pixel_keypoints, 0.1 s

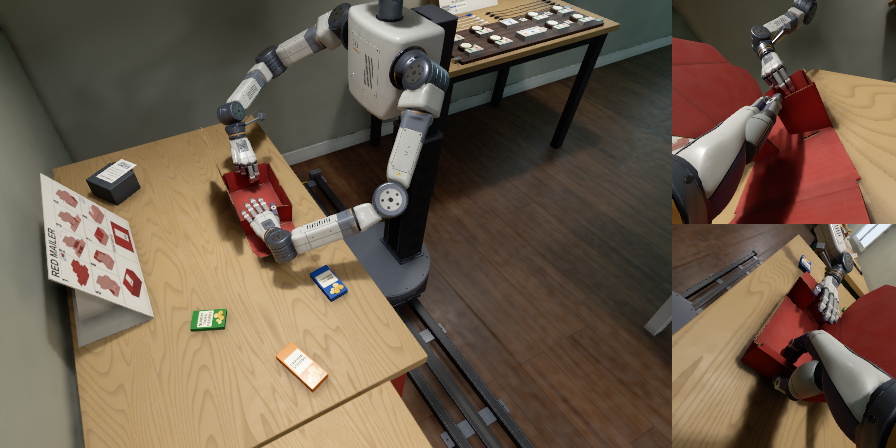R -300 -172 1587, -3 70 72, 43 66 -62, 16, tips 16 35 124, 23 66 124, 6 65 124, -10 43 54, -22 41 52. L -216 16 1448, -17 26 95, 46 87 -16, 28, tips 52 -105 74, 27 -143 97, 4 -154 102, -18 -145 97, -40 -123 85. Base. Camera 1041, -1 -71 -71

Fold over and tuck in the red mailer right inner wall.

R411390509414428507416433513t499505499i500499500m500499500r500499503l501500500 L435497511439523509430500511t509505502i500500500m500500500r500501500l498506505 B500500500
